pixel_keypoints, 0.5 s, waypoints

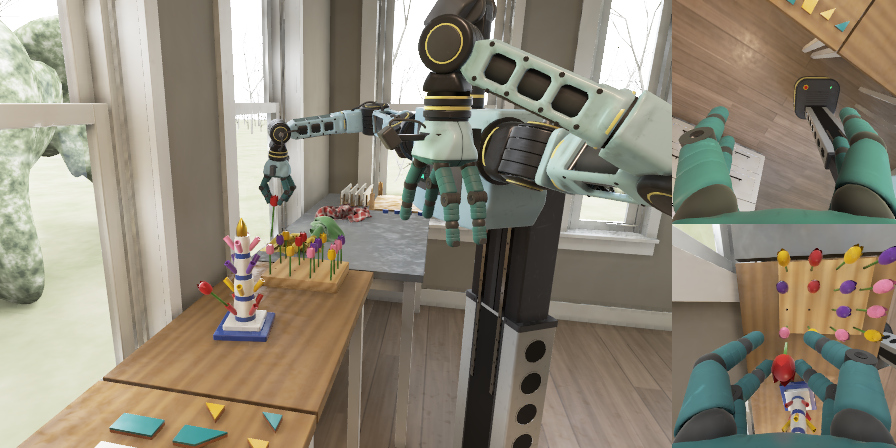R -195 -84 1487, -9 91 41, 97 18 -18, 40, tips 19 -28 131, 19 28 131, -19 18 132, -19 -19 132. L 139 -3 613, -1 97 26, -30 -25 92, 112, tips 19 66 131, 19 -66 131, -19 -66 131, -19 66 131. Base. Camera 604, 1 -97 -26

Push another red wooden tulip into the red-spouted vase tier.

R460441438437490422457503422t500500499i500500500m500485495r500514495 L608360499579479499629515499 B500500500
